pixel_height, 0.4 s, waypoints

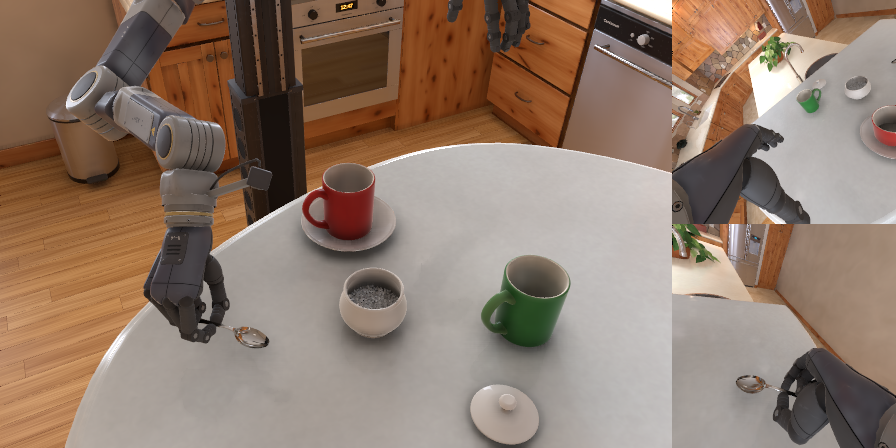R -159 599 500, 24 96 -17, -33 -8 -94, 0, tips 18 36 106, 19 53 108, 6 45 63, -10 42 56, -22 42 51. L 203 366 883, 0 100 0, -44 0 90, 96, tips 15 12 123, 21 -106 124, 4 -106 125, -13 -107 122, -28 -104 102. Camera 640, -1 64 76, 100 1 0

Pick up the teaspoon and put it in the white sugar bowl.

R268294103503459516500t500504498i501496497m500500500r500500501l501500500 L474027274500500500500
